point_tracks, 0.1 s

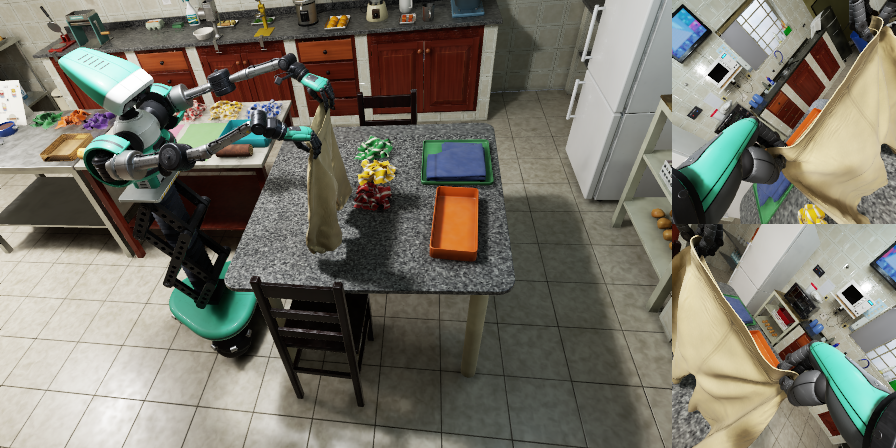R -83 -243 1504, 37 68 64, 89 -46 -1, 0, tips 14 54 119, 26 57 126, 2 57 126, -13 50 122, -28 52 109. L -42 -460 1714, 37 72 58, -76 -12 64, 0, tips 9 -52 119, 20 -52 124, 2 -62 128, -13 -50 122, -28 -52 109. Base. Camera 2109, -13 -73 -68
0: (296.1, 123.7, 1.427)
1: (308.3, 153.8, 1.504)
2: (313.4, 151.1, 1.503)
3: (0.014, 0.054, 0.119)
4: (0.026, 0.057, 0.126)
5: (0.002, 0.057, 0.126)
6: (-0.013, 0.050, 0.122)
7: (-0.028, 0.052, 0.109)
10: (312.0, 78.2, 1.644)
11: (322.4, 106.2, 1.720)
12: (326.2, 106.0, 1.708)
13: (0.009, -0.052, 0.119)
14: (0.020, -0.052, 0.124)
15: (0.002, -0.062, 0.128)
16: (-0.013, -0.050, 0.122)
17: (-0.028, -0.052, 0.109)
base: (0.000, 0.000, 0.000)

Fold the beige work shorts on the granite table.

0: (295.9, 123.9, 1.426)
1: (308.0, 154.0, 1.502)
2: (313.2, 151.3, 1.502)
3: (0.020, 0.074, 0.105)
4: (0.019, 0.035, 0.116)
5: (0.004, 0.044, 0.120)
6: (-0.013, 0.049, 0.122)
10: (311.9, 77.8, 1.646)
11: (322.3, 105.8, 1.722)
12: (326.1, 105.6, 1.710)
13: (0.019, -0.073, 0.106)
14: (0.020, -0.034, 0.115)
15: (0.004, -0.045, 0.119)
17: (-0.028, -0.053, 0.109)
